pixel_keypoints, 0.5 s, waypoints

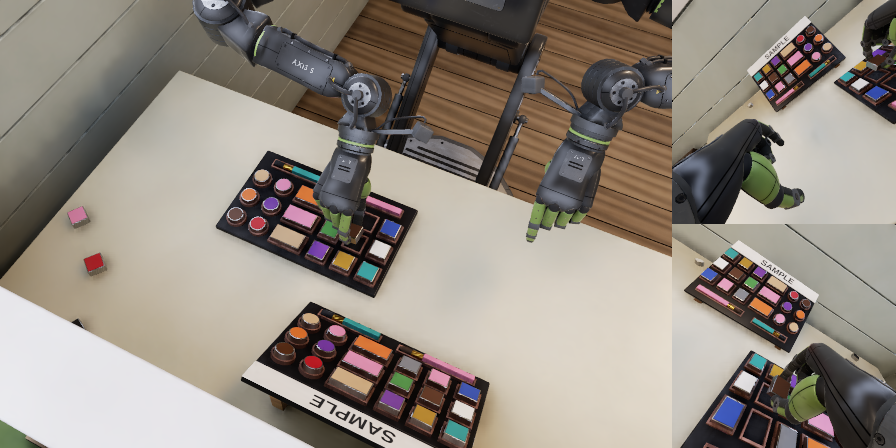R 27 8 1059, 7 67 74, -45 68 -58, 14, tips 15 27 124, 15 68 125, 6 45 63, -10 43 55, -22 42 50. L 320 -14 995, 0 52 85, 45 -76 46, 48, tips 15 -4 125, 15 -89 125, 6 -44 74, -10 -40 66, -22 -39 59. Base. Camera 965, 0 -52 -85

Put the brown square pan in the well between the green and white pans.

R515434505521505501516517508t501510498i502491497m500500500r500499500l501500500 L725417500707463499695507501t500500500i500500500m500500499r500500500l500500500 B500500500
